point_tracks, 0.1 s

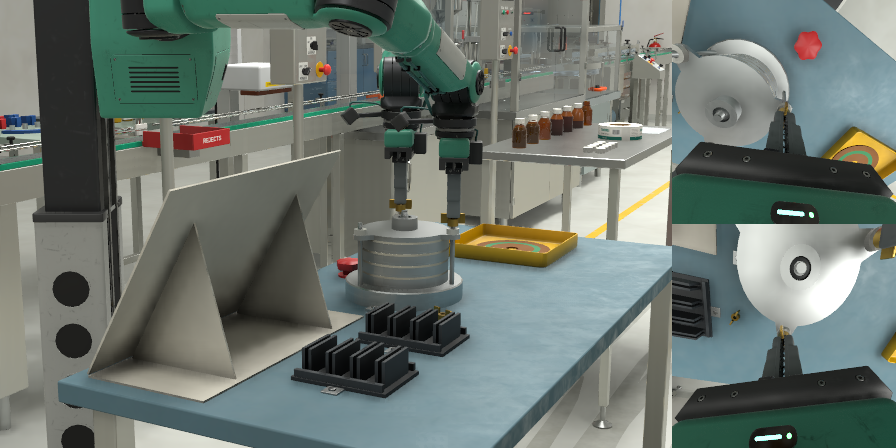R 193 -23 1701, 1 98 20, 13 -20 97, 3. L 114 -49 1830, 1 98 20, 15 -20 97, 3. Base. Camera 477, 0 -98 -20
0: (453.8, 135.8, 1.677)
1: (452.4, 210.0, 1.690)
2: (452.6, 207.4, 1.712)
10: (400.2, 127.3, 1.806)
11: (400.3, 194.0, 1.841)
12: (399.1, 196.3, 1.818)
base: (0.000, 0.000, 0.000)

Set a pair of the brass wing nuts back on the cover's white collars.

0: (454.2, 134.1, 1.677)
1: (452.6, 208.2, 1.691)
2: (453.0, 205.9, 1.710)
10: (399.9, 125.5, 1.805)
11: (400.0, 192.5, 1.839)
12: (398.8, 194.4, 1.819)
